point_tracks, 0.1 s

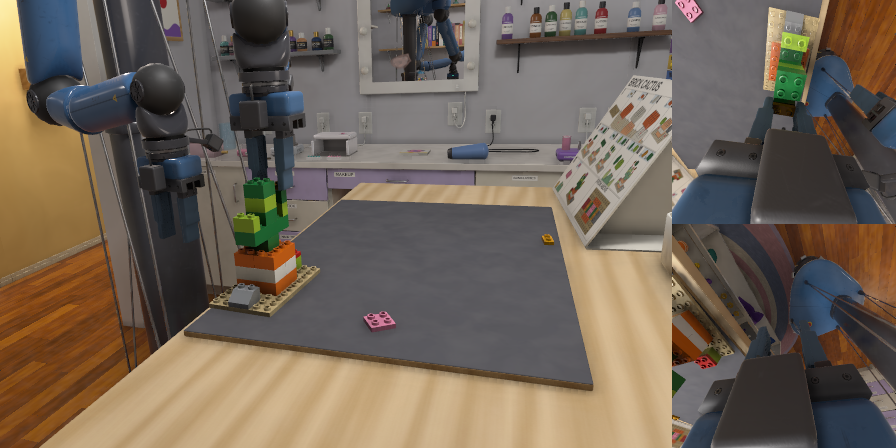R -255 12 842, 5 95 30, -87 -11 49, 43. L -92 -64 755, 4 96 29, -92 -8 39, 31. Base. Camera 321, -5 -95 -29
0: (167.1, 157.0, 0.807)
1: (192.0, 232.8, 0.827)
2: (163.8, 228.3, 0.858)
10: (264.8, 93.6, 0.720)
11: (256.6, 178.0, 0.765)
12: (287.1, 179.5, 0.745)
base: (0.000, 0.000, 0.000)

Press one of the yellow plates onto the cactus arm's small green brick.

0: (167.3, 157.2, 0.806)
1: (192.1, 233.0, 0.827)
2: (163.9, 228.4, 0.857)
10: (265.3, 97.1, 0.721)
11: (266.1, 181.6, 0.760)
12: (278.1, 182.3, 0.752)
